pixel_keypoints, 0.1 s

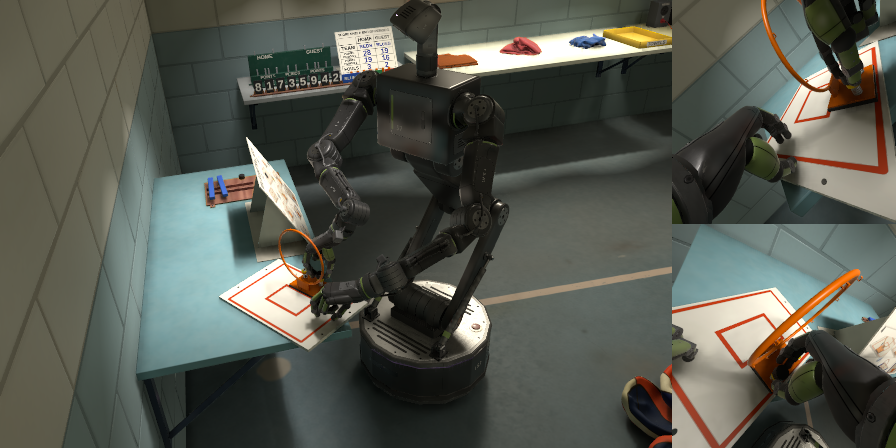R -45 142 1645, 4 91 42, -95 -9 28, 26, tips 15 27 124, 24 67 125, 6 68 125, -9 40 64, -21 39 58. L -25 241 1535, -36 79 51, 93 35 10, 29, tips 15 -25 124, 24 -69 125, 6 -70 125, -10 -40 66, -22 -39 59. Base. Camera 1724, -6 -86 -51

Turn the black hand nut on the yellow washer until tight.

R481516501492574500475570501t500499500i500500500m500501500r499500502l500500502 L507587504501641504480629503t499513502i500500500m500500500r500500500l500500500 B500500500
